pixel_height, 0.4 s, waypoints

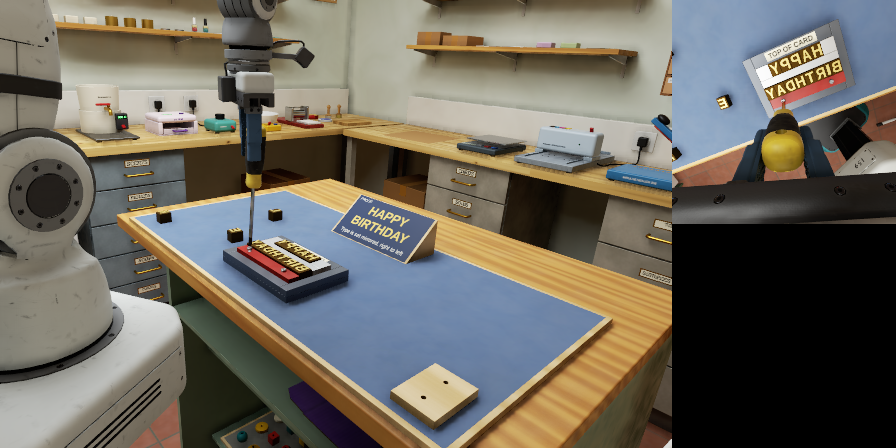R -129 148 747, 1 100 0, 41 0 -91, 31. Base. Camera 360, 2 33 94, 100 -5 0

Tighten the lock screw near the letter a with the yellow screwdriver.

R248149212499388500490 B500500500
